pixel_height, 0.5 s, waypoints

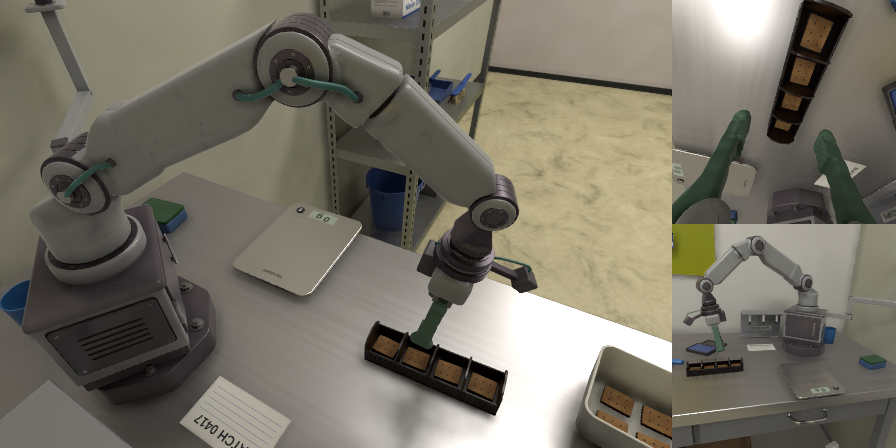R 119 472 360, -17 98 9, -45 0 -89, 73. Camera 594, -3 64 77, 100 4 0

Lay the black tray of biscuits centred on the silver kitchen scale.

R436348059500502500500
